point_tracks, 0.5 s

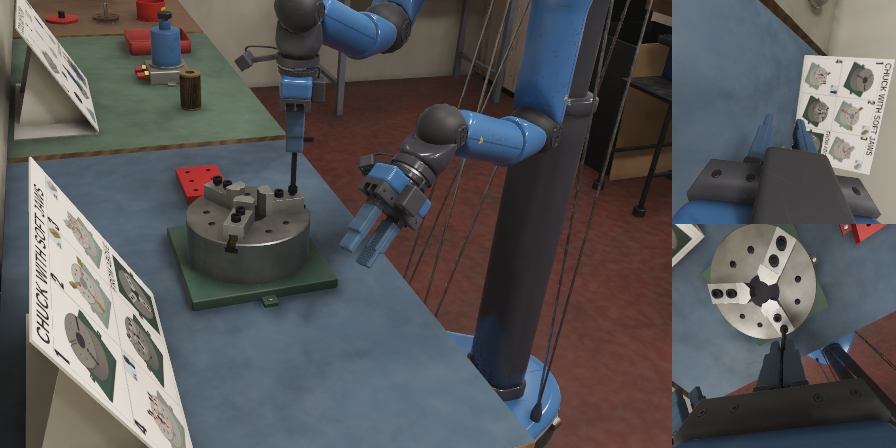R -70 -137 1187, -6 87 49, 0 -49 87, 7. L 32 38 1003, -56 80 -20, -62 -57 -54, 30. Base. Camera 685, 6 -87 -49
0: (296.3, 72.6, 1.129)
1: (293.4, 145.1, 1.175)
2: (294.2, 138.9, 1.199)
10: (403.3, 183.1, 1.027)
11: (347.0, 240.1, 0.990)
12: (368.1, 259.1, 1.017)
base: (0.000, 0.000, 0.000)

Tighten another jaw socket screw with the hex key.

0: (296.0, 75.9, 1.132)
1: (293.3, 147.2, 1.181)
2: (293.8, 142.6, 1.199)
10: (403.3, 183.2, 1.027)
11: (347.0, 240.3, 0.990)
12: (368.1, 259.3, 1.017)
